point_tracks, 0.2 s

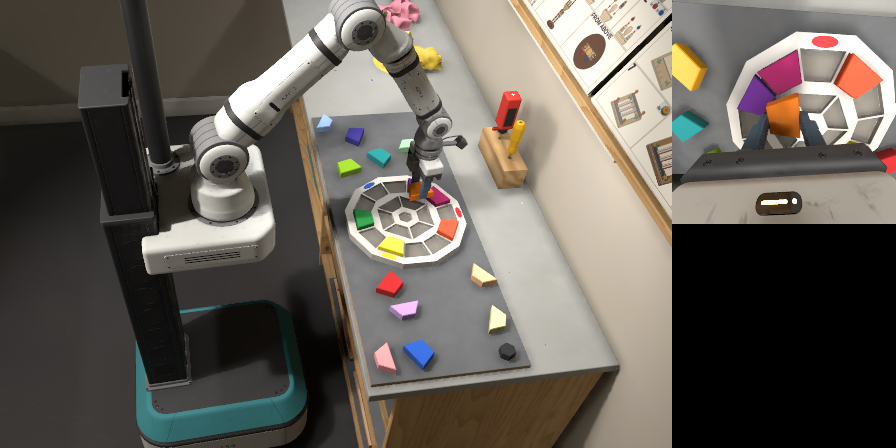R 220 -97 1768, -7 67 74, 30 72 -63, 44. Base. Camera 1311, 6 -67 -74
0: (426.0, 151.9, 1.679)
1: (413.8, 177.9, 1.788)
2: (423.1, 194.4, 1.748)
base: (0.000, 0.000, 0.000)

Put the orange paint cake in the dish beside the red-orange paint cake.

0: (435.3, 169.3, 1.637)
1: (421.7, 196.8, 1.741)
2: (433.2, 210.6, 1.709)
